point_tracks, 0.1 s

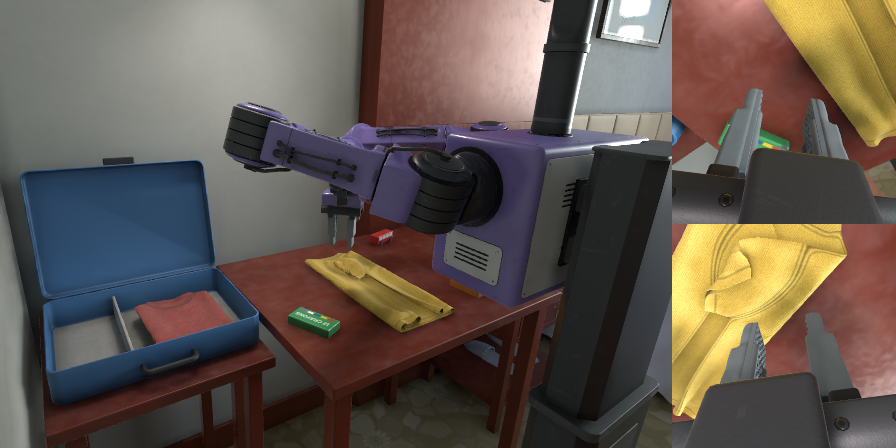R 55 -30 1242, -4 95 32, 12 -31 94, 34. L 13 41 1059, -3 95 31, 97 11 -22, 34. Base. Camera 587, 4 -95 -32
0: (356.6, 171.5, 1.204)
1: (353.5, 215.3, 1.216)
2: (355.0, 209.9, 1.267)
10: (342.2, 192.3, 1.022)
11: (351.2, 241.0, 1.054)
12: (329.8, 238.5, 1.065)
base: (0.000, 0.000, 0.000)

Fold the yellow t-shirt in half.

0: (357.4, 174.5, 1.225)
1: (356.4, 217.6, 1.237)
2: (354.1, 212.0, 1.289)
10: (334.2, 192.1, 1.065)
11: (342.1, 239.5, 1.093)
12: (323.1, 235.7, 1.114)
